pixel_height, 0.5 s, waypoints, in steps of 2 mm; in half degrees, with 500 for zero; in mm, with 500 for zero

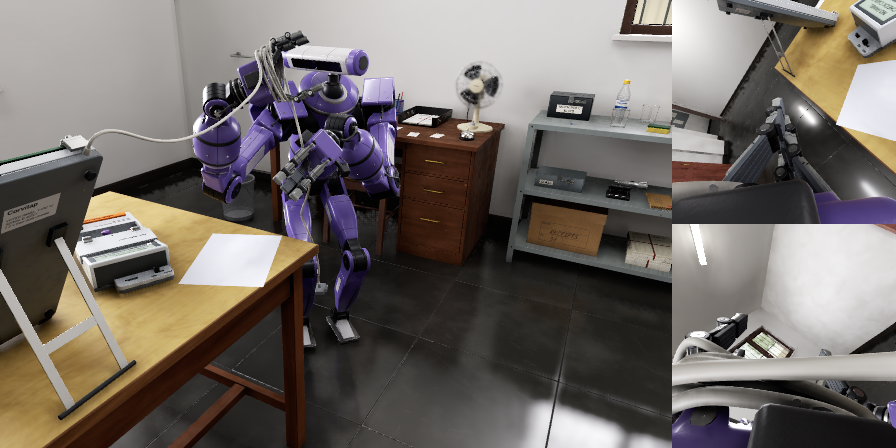R -58 109 1192, 92 -38 -5, 35 89 -31, 107. L -108 374 1076, -51 39 -77, -52 57 63, 0. Camera 1376, 0 40 92, 100 -1 0

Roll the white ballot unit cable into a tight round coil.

R311077614503467517501 L279193495511539486501
